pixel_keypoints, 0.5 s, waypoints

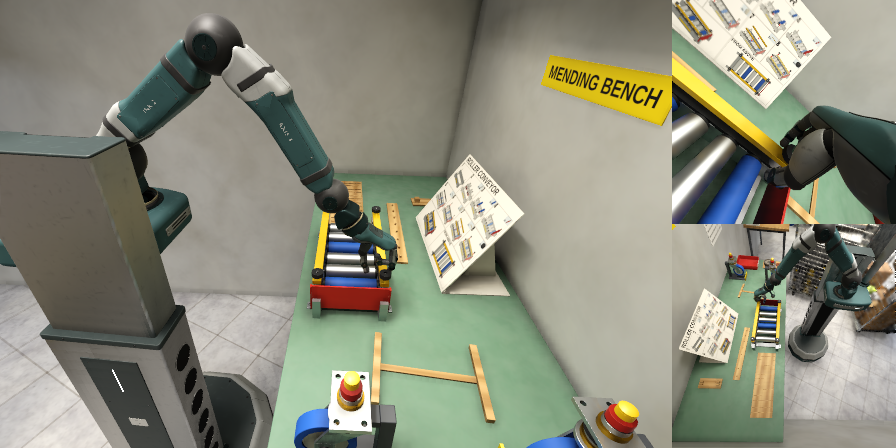R 106 112 851, 1 86 51, 100 3 -7, 25, tips 15 19 125, 15 74 125, 7 43 73. Base. Camera 654, 2 -86 -52

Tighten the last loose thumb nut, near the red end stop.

R556519453544580458559583455t500499499i500498500m500500500 B500500500
